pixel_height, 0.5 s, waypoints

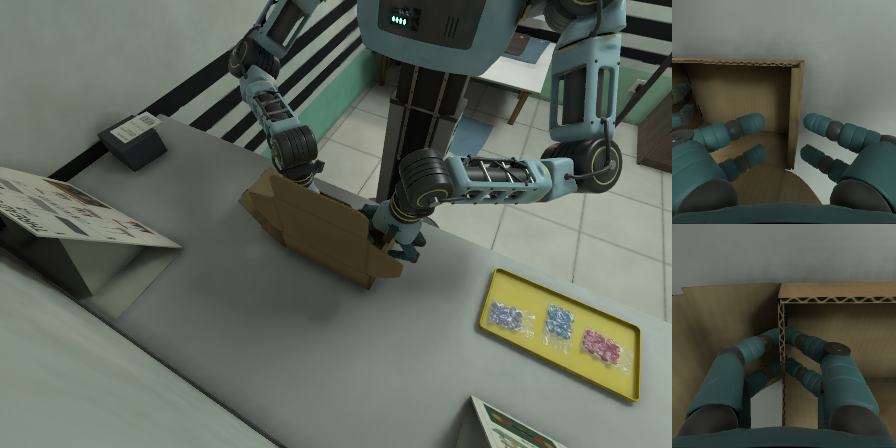R -84 627 443, -3 100 -5, 87 0 -50, 0, tips 19 -7 130, 19 6 130, -19 6 127, -19 -6 127. L 90 571 345, -18 98 9, 85 20 -48, 33, tips 19 25 109, 19 -24 109, -19 -24 109, -19 24 109. Base. Camera 653, -1 82 57, 100 1 0

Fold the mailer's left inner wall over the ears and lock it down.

R302221024500500500500t500523485i500465471m500474482r500525483 L366236081512500521501t500500500i500500501m500499500r500501500 B500500500
